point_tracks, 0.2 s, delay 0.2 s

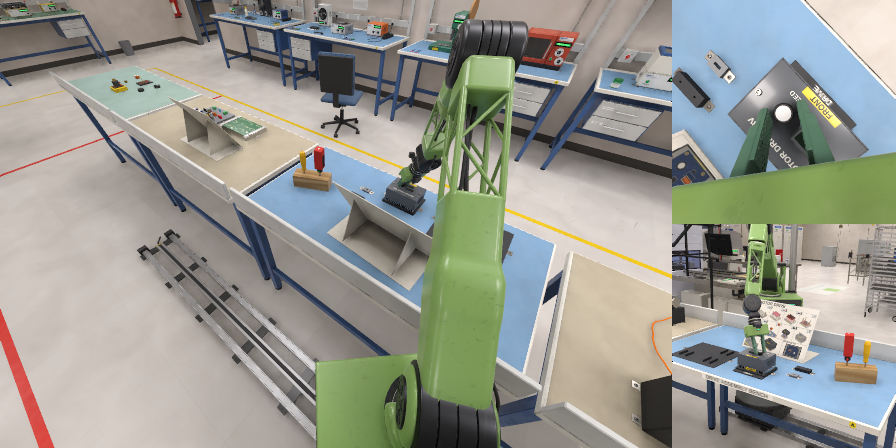R 320 -192 1208, -17 30 94, 93 -27 25, 33. Base. Camera 852, 0 -68 -74
0: (413.2, 170.8, 1.095)
1: (396.9, 184.3, 1.202)
2: (406.4, 181.8, 1.215)
base: (0.000, 0.000, 0.000)

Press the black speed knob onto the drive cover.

0: (414.5, 165.9, 1.075)
1: (394.1, 181.2, 1.176)
2: (411.1, 176.7, 1.199)
